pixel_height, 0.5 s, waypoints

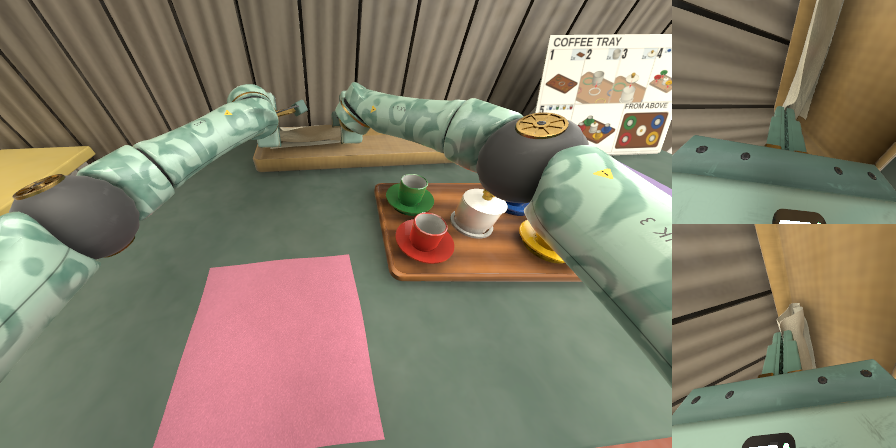R 27 259 639, -9 49 87, 5 87 -49, 2. L -168 257 618, -7 48 87, 7 88 -48, 2. Base. Head -6 46. Camera 341, 0 72 70, 100 0 0

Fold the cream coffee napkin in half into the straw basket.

R346135060478500498501 L274138062479500498501 B500500500 E500500
